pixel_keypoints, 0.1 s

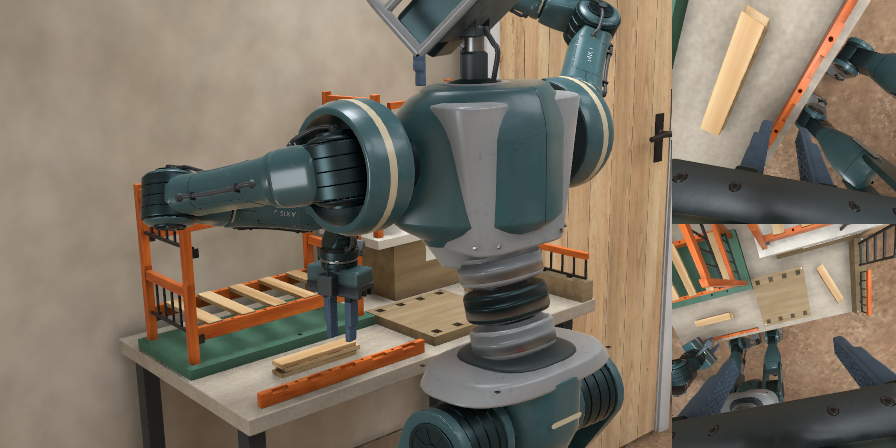R 209 -285 1713, 4 97 22, 79 -17 58, 110. L 10 189 1540, 3 97 22, 80 11 -59, 29. Base. Camera 1406, -4 -97 -23

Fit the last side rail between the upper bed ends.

L504574502517676501498666504
